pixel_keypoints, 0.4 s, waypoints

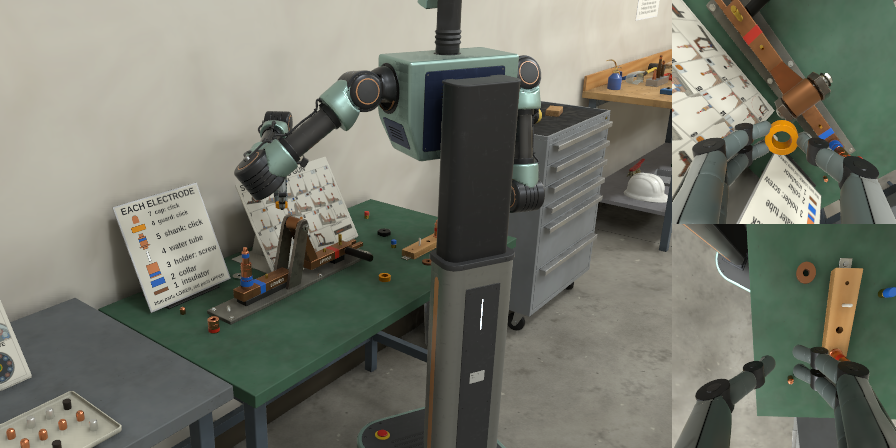R 404 -37 2286, 1 93 36, -80 -20 56, 19, tips 0 -18 146, 12 18 147, -12 17 147. L -160 -65 2083, 1 93 36, 14 35 -92, 26, tips 0 22 145, 12 -22 146, -12 -22 146. Base. Camera 940, -1 -93 -36

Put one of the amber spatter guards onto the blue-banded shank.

R625428500628483501620481499t500500500i500501500m500499500 L444407500446469503444463497t500489496i500508497m500510497 B462579587
